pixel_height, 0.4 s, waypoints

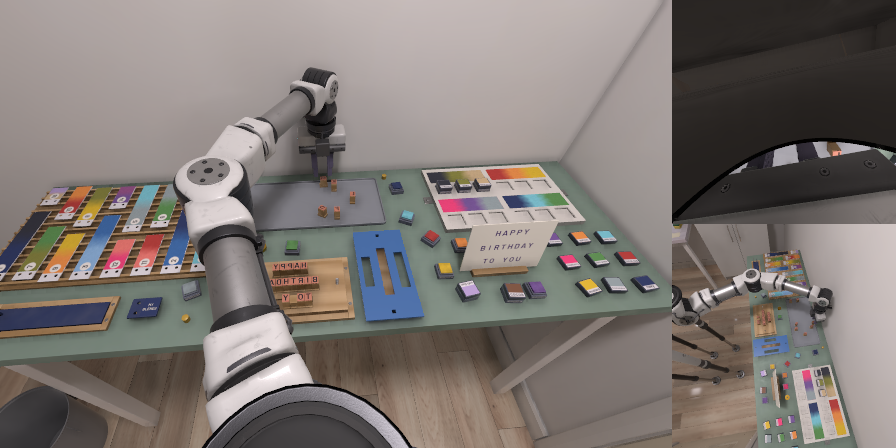R -35 519 658, 0 100 1, 99 0 11, 25. Base. Head -13 48. Camera 571, 0 74 67, 100 0 0

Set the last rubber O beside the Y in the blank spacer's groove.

R321176033500498500500 B500500500
